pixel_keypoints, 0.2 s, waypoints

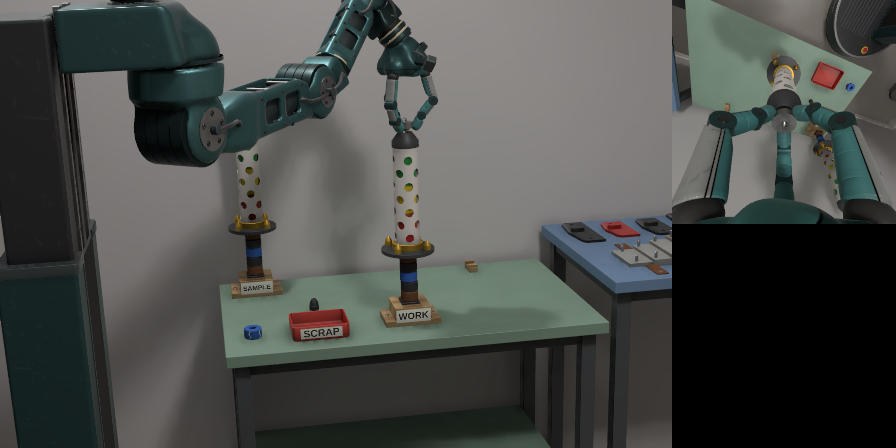R 130 -190 1926, 4 96 26, -100 3 5, 23, tips 0 -20 151, 17 10 151, -17 10 151. Base. Camera 721, -4 -96 -26

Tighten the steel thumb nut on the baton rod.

R566253500574348498560348501t500509496i489493494m510494495 B500500500
